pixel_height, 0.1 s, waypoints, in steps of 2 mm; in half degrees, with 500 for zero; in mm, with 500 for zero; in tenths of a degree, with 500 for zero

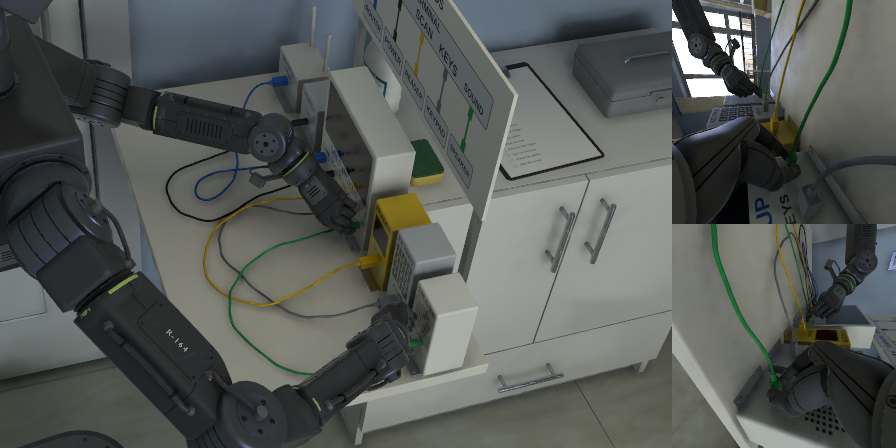R 235 1365 1081, 63 73 24, -36 0 93, 3, tips 18 28 104, 13 51 106, 6 37 53, -8 36 47, -18 35 43. L 143 1364 1333, 67 71 23, -32 0 95, 3, tips 18 -30 104, 14 -53 106, 5 -38 53, -9 -36 47, -18 -35 43. Base. Camera 2263, 6 72 70, 100 -9 0

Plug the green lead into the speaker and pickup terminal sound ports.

R401337455500500500502t499499500i500501500m500500501r500500501l500499501 L342213460500500500503t500503500i500499499m500500500r500500500l500500500 B499500500
